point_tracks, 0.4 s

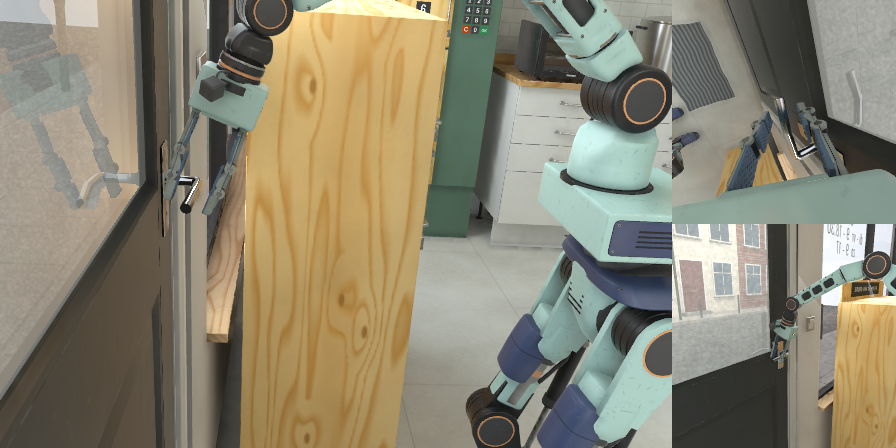R -209 -47 982, -40 87 29, -91 -37 -17, 46. Camera 1355, 7 -93 -36
0: (220.9, 115.8, 0.948)
1: (212.9, 199.5, 0.988)
2: (169.9, 182.4, 0.976)

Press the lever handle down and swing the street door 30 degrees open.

0: (216.1, 128.7, 0.953)
1: (193.1, 205.5, 0.989)
2: (180.0, 200.2, 0.986)
